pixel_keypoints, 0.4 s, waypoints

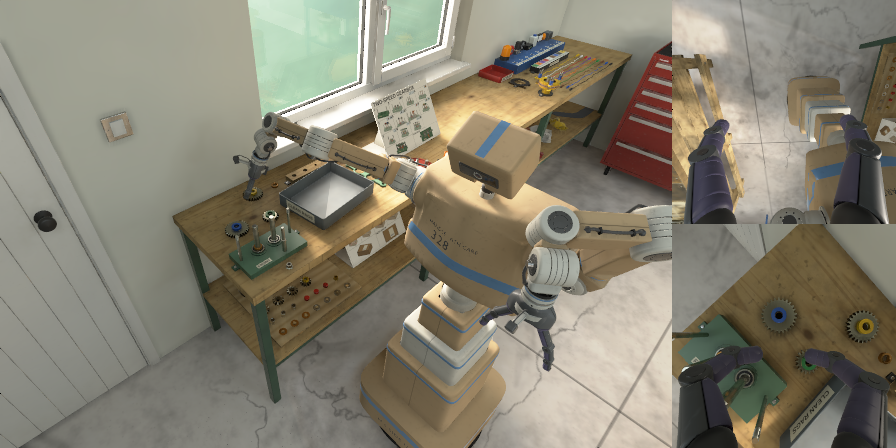R -329 -122 1586, -38 68 63, 4 -66 75, 44, tips 0 -31 130, 0 30 130. L 382 251 903, 0 75 66, -68 -49 55, 126, tips 0 75 146, 0 -74 147. Base. Camera 1151, 0 -75 -66

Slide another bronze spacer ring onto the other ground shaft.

R420414501410459498414442503t500500500i500500500 L694621501 B413434499
